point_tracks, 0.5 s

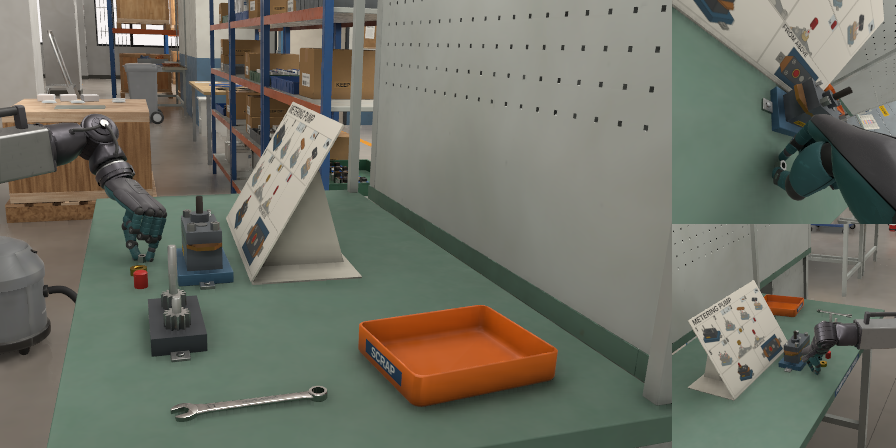R -351 53 1194, -10 99 2, 95 10 -30, 0, tips 15 38 122, 16 64 123, 7 33 70, -8 29 65, -17 31 56. Base. Camera 388, 3 -96 -26
0: (147.2, 186.3, 1.192)
1: (136.0, 251.9, 1.197)
2: (145.5, 253.2, 1.191)
3: (0.015, 0.038, 0.122)
4: (0.016, 0.064, 0.123)
5: (0.007, 0.033, 0.070)
6: (-0.008, 0.029, 0.065)
7: (-0.017, 0.031, 0.056)
base: (0.000, 0.000, 0.000)

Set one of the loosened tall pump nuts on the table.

0: (147.0, 175.1, 1.186)
1: (132.1, 240.4, 1.194)
2: (147.9, 242.7, 1.183)
3: (0.015, 0.024, 0.122)
4: (0.015, 0.069, 0.123)
5: (0.007, 0.035, 0.084)
6: (-0.009, 0.031, 0.074)
7: (-0.017, 0.031, 0.065)
